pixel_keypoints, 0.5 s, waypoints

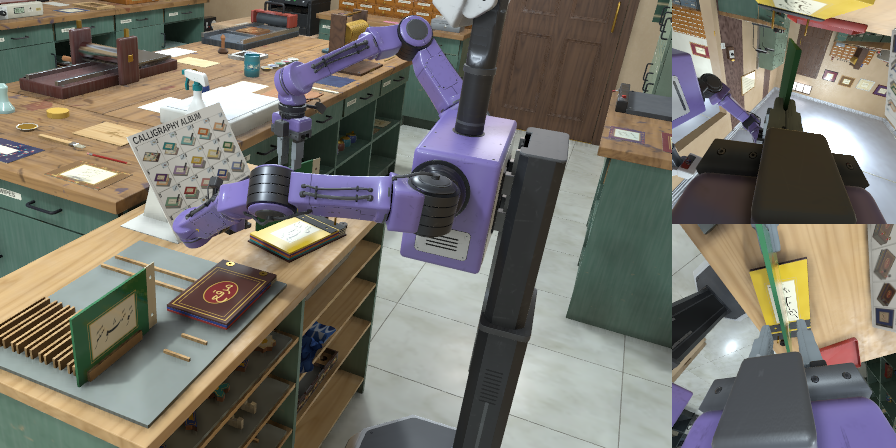R -119 -159 1627, -8 90 43, -76 -33 55, 36. L -190 -51 1591, 63 -29 72, -77 -34 54, 5. Base. Camera 1614, 8 -90 -44

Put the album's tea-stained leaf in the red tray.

R455353508455422513449418501 L387488501421467499426470502 B500500500
